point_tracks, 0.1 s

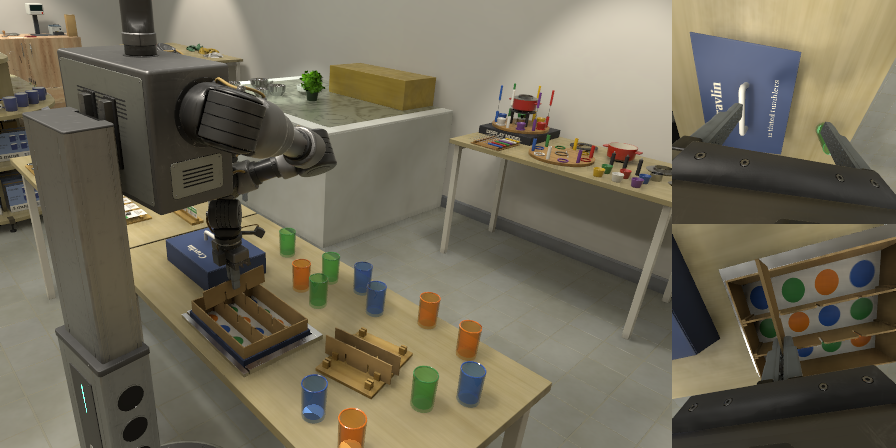R -271 159 1424, 3 89 46, 67 33 -67, 2. L -349 -75 1724, -4 91 41, 79 -22 57, 110. Base. Camera 1654, 4 -91 -41
0: (228.5, 243.4, 1.369)
1: (231.5, 280.7, 1.432)
2: (236.1, 284.0, 1.417)
10: (225.9, 164.6, 1.674)
11: (245.2, 196.0, 1.761)
12: (208.9, 204.0, 1.687)
base: (0.000, 0.000, 0.000)

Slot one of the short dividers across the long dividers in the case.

0: (228.2, 247.5, 1.372)
1: (231.3, 284.5, 1.435)
2: (235.3, 287.7, 1.421)
10: (225.9, 164.6, 1.675)
11: (245.2, 196.0, 1.761)
12: (208.9, 204.0, 1.687)
